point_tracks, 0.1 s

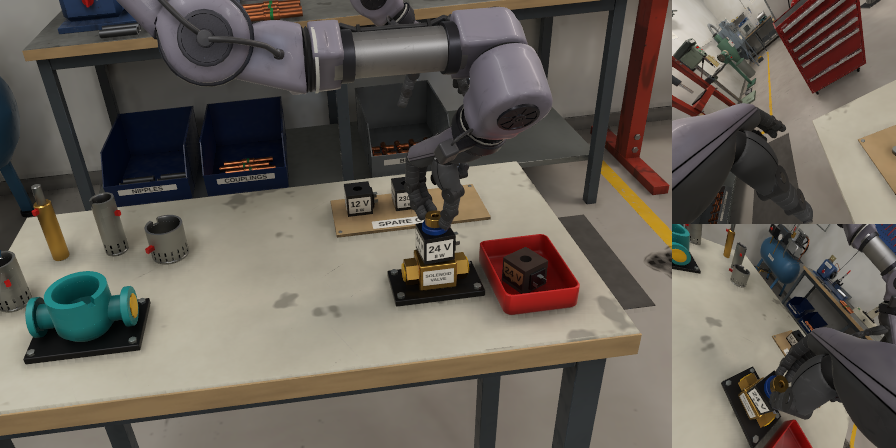R 129 -14 876, 8 84 54, -56 -41 72, 21, tips 15 27 124, 22 63 125, 5 63 125, -11 40 65, -27 38 59. L 173 -229 1181, 8 84 54, -95 22 -21, 96, tips 15 12 123, 26 -105 124, 5 -106 125, -16 -106 122, -40 -102 103. Camera 589, -8 -84 -54
0: (433.0, 129.0, 0.812)
1: (443.8, 218.7, 0.862)
2: (423.1, 206.4, 0.891)
3: (0.015, 0.027, 0.124)
4: (0.022, 0.063, 0.125)
5: (0.005, 0.063, 0.125)
6: (-0.011, 0.040, 0.065)
7: (-0.027, 0.038, 0.059)
10: (432.8, 26.2, 1.117)
11: (402.4, 99.8, 1.169)
12: (462.5, 87.9, 1.193)
13: (0.015, 0.012, 0.123)
14: (0.026, -0.105, 0.124)
15: (0.005, -0.106, 0.125)
16: (-0.016, -0.106, 0.122)
17: (-0.040, -0.102, 0.103)

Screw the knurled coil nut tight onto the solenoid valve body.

0: (432.9, 129.4, 0.812)
1: (437.4, 217.1, 0.867)
2: (429.1, 208.8, 0.886)
3: (0.016, 0.043, 0.120)
4: (0.021, 0.056, 0.123)
5: (0.005, 0.058, 0.122)
6: (-0.011, 0.040, 0.063)
7: (-0.027, 0.038, 0.056)
10: (432.7, 26.3, 1.116)
11: (402.3, 99.9, 1.168)
12: (462.4, 87.9, 1.193)
